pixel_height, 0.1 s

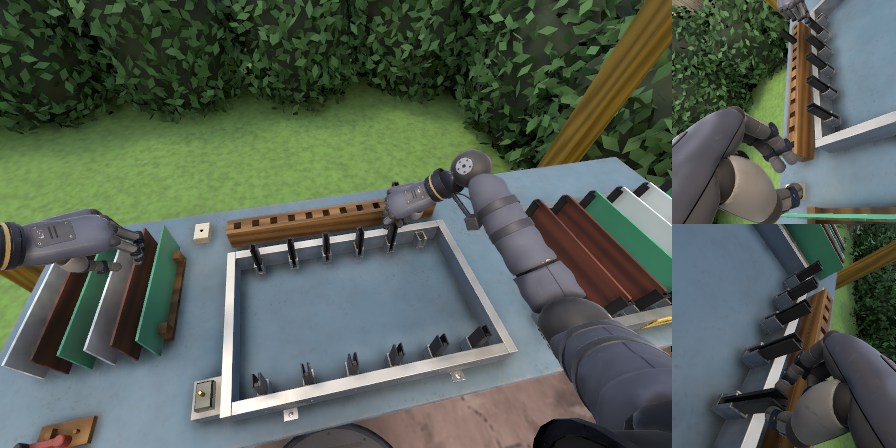R 142 551 466, -10 96 26, -98 -5 -19, 7, tips 15 31 124, 17 62 125, 6 45 63, -10 43 56, -22 42 51. L -357 418 273, -4 96 29, -82 14 -55, 18, tips 15 -31 124, 24 -63 125, 6 -63 126, -10 -40 66, -21 -39 60. Base. Camera 660, 0 76 65, 100 0 0

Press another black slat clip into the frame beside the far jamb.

R395214135500500500503t500499500i500501500m500499502r500499500l500500500 L123260243500500500501t500500500i500500500m500500500r500500500l500500500 B500500500
